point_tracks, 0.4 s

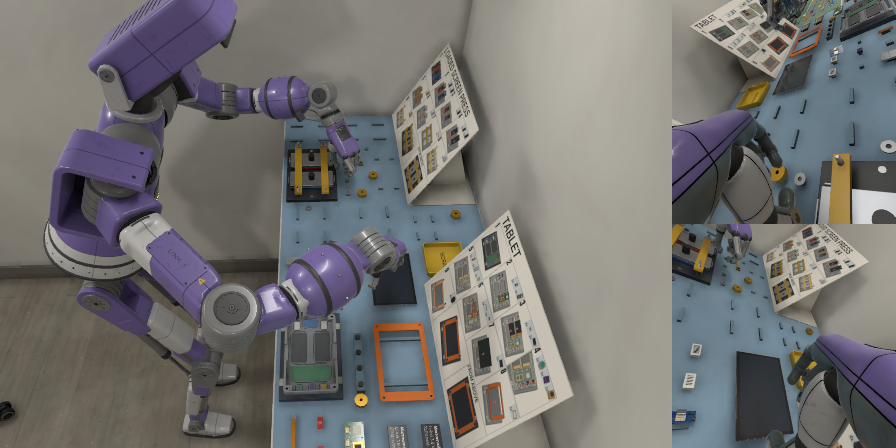R 103 109 1245, 0 68 73, 49 -64 59, 36, tips 15 11 112, 15 82 114, 6 43 74, -10 40 66. L 18 -146 1559, 1 71 70, -60 -55 58, 14, tips 17 -26 107, 17 -68 108, 6 -44 74, -10 -40 66. Base. Camera 1112, 0 -68 -74
0: (384.1, 236.3, 1.157)
1: (375.3, 280.3, 1.228)
2: (386.2, 263.0, 1.261)
3: (0.015, 0.011, 0.112)
4: (0.015, 0.082, 0.114)
5: (0.006, 0.043, 0.074)
6: (-0.010, 0.040, 0.066)
10: (341.1, 136.2, 1.475)
11: (337.7, 168.2, 1.569)
12: (345.1, 174.3, 1.549)
13: (0.017, -0.026, 0.107)
14: (0.017, -0.068, 0.108)
15: (0.006, -0.044, 0.074)
16: (-0.010, -0.040, 0.066)
base: (0.000, 0.000, 0.000)

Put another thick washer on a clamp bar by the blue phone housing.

0: (383.9, 236.1, 1.157)
1: (375.0, 280.1, 1.228)
2: (385.9, 262.8, 1.262)
4: (0.015, 0.082, 0.113)
6: (-0.010, 0.040, 0.065)
10: (347.5, 150.7, 1.482)
11: (344.8, 181.6, 1.576)
12: (351.5, 188.2, 1.555)
13: (0.017, -0.026, 0.106)
14: (0.017, -0.068, 0.107)
16: (-0.010, -0.041, 0.065)
